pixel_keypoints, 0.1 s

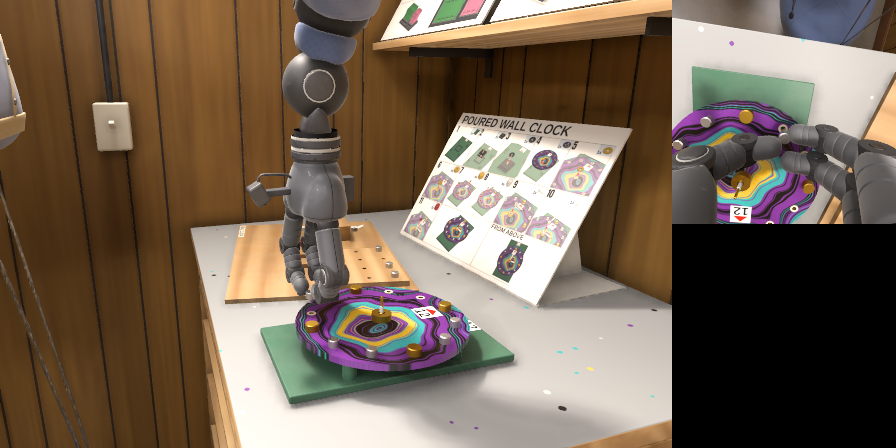R -26 91 681, -1 96 29, -38 -27 88, 2, tips 0 -14 159, 15 13 161, -15 8 158. Camera 337, 0 -96 -27

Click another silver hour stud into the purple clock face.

R479476503482611506477603500t500503498i500494497m500500500
